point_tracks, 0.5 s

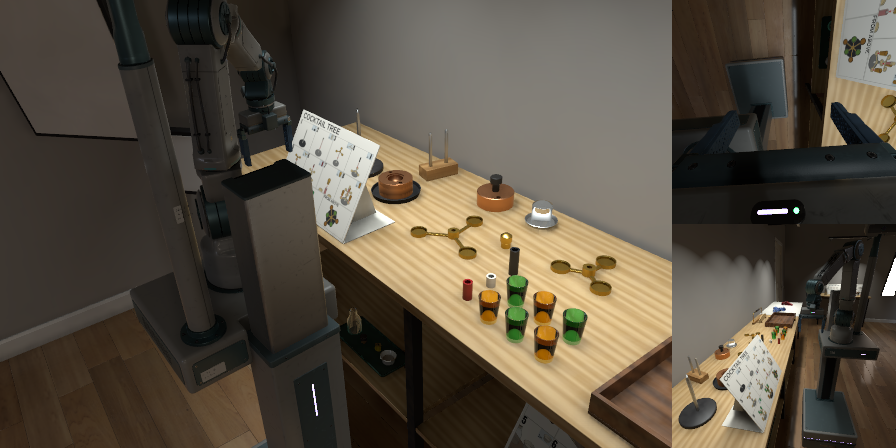R -171 -178 1514, 8 86 50, 81 -35 47, 110. Base. Camera 923, -8 -86 -50
0: (260.8, 107.5, 1.454)
1: (245.2, 160.5, 1.484)
2: (289.4, 145.3, 1.544)
base: (0.000, 0.000, 0.000)

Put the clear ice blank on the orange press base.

0: (260.8, 107.5, 1.454)
1: (245.2, 160.5, 1.484)
2: (289.4, 145.2, 1.545)
base: (0.082, -0.013, -0.332)
